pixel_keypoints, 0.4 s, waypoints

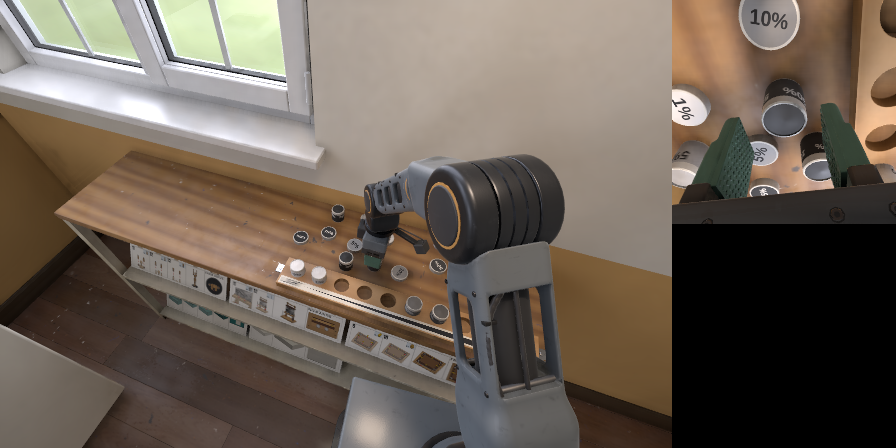R 98 70 795, 0 64 77, -34 72 -60, 54. Base. Camera 718, 0 -64 -77

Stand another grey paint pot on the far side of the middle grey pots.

R543507534
